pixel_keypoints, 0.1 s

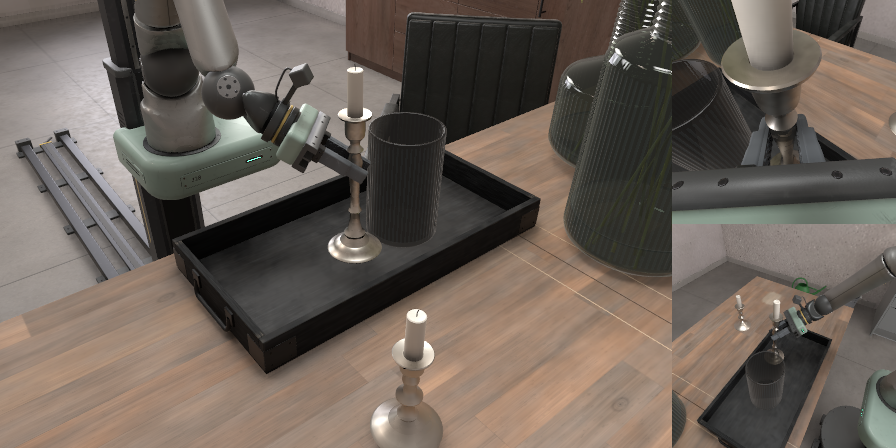R 36 -84 885, 86 48 17, -16 56 -81, 23. Camera 648, -1 -82 -57

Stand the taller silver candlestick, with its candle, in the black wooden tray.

R451372516520425505517435526
